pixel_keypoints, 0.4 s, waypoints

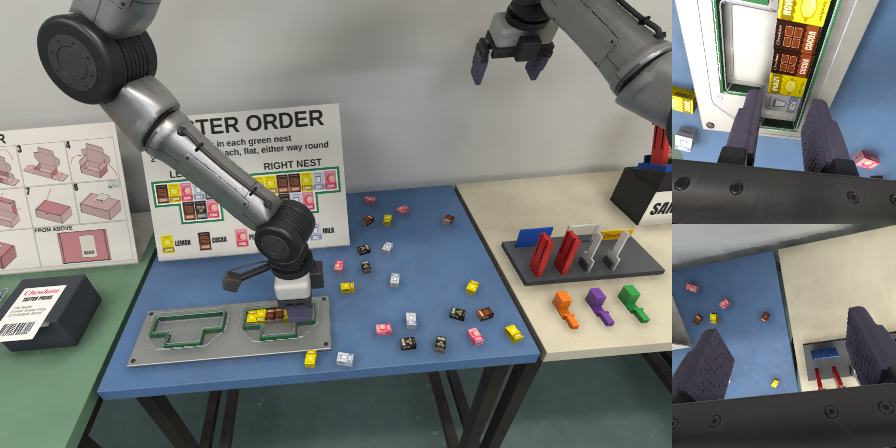R 316 -287 724, 4 48 87, 100 -8 0, 94. L -64 145 686, 7 77 63, -4 -63 78, 35. Base. Camera 576, -6 -77 -63

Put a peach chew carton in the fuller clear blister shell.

R692178500 L486483591494542578490572584 B500500500
